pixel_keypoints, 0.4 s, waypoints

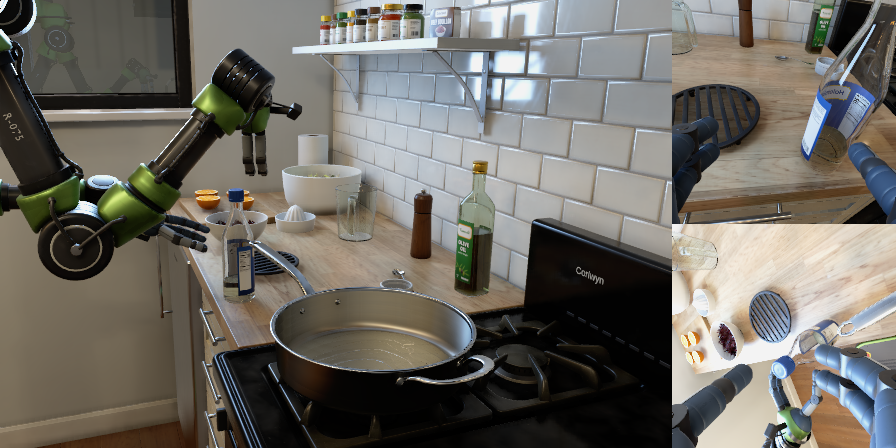R -146 -128 1156, -1 65 76, 1 76 -65, 50, tips 0 -34 145, 12 33 147, -12 33 147. L -292 35 1323, 90 35 26, 19 22 -96, 104, tips 0 61 145, 12 -60 147, -12 -60 147. Camera 485, 1 -97 -25

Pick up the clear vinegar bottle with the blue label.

R416321501423376503420417500t500500500i500500500m500500500 L307524486357553463370526472t500500501i500500500m500500500
